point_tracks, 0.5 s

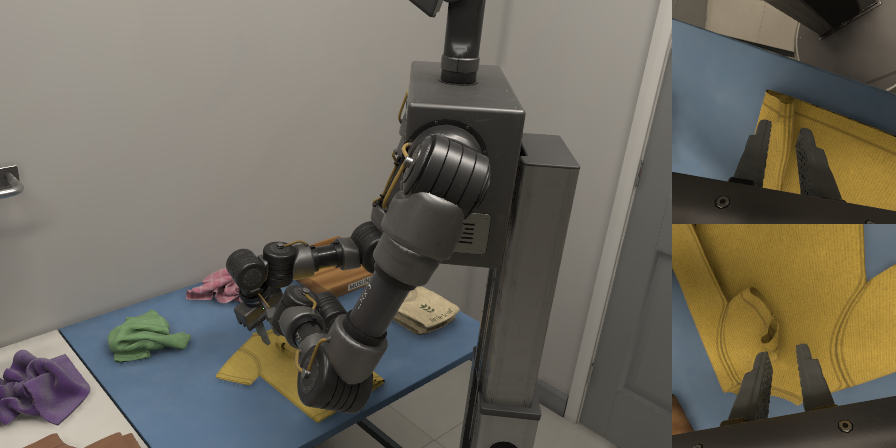R -155 264 1564, 21 79 58, -71 53 -47, 24. L 57 322 1462, 35 66 66, -65 68 -34, 24. Base. Camera 1755, 4 -91 -41
0: (256.2, 297.5, 1.494)
1: (276.9, 328.2, 1.574)
2: (263.1, 339.4, 1.554)
10: (341.9, 338.2, 1.382)
11: (354.1, 375.3, 1.454)
12: (366.9, 360.2, 1.469)
base: (0.000, 0.000, 0.000)

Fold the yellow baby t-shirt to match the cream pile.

0: (259.4, 294.7, 1.504)
1: (279.0, 326.4, 1.583)
2: (265.2, 337.1, 1.562)
10: (345.1, 336.1, 1.385)
11: (355.3, 374.5, 1.455)
12: (368.3, 359.9, 1.471)
